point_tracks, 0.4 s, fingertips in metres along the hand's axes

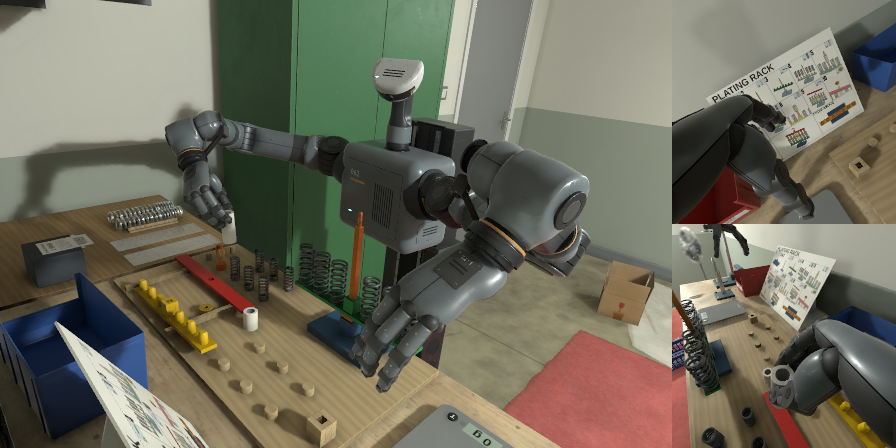R -241 -17 968, 54 80 28, -9 38 -92, 21, tips 16 26 124, 25 63 124, 6 65 125, -14 42 56. L 79 135 513, -22 81 55, 80 -18 58, 96, tips 17 13 122, 29 -106 123, 6 -107 125, -18 -107 121. Camera 1486, 6 -92 -38
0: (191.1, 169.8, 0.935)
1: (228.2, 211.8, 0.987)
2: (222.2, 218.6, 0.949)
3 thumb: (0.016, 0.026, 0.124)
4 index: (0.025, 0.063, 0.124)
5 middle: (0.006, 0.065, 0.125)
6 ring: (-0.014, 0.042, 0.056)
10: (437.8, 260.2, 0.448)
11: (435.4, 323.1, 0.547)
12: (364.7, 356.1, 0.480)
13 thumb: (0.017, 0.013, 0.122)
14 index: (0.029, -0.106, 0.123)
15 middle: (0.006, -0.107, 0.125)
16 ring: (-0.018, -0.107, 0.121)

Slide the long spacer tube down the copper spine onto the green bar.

0: (225.2, 153.7, 0.889)
1: (261.2, 200.8, 0.928)
2: (256.8, 205.0, 0.903)
3 thumb: (0.019, 0.052, 0.115)
4 index: (0.024, 0.052, 0.120)
5 middle: (0.006, 0.050, 0.119)
6 ring: (-0.013, 0.042, 0.057)
10: (437.9, 260.5, 0.448)
11: (435.4, 323.2, 0.547)
12: (364.9, 356.4, 0.480)
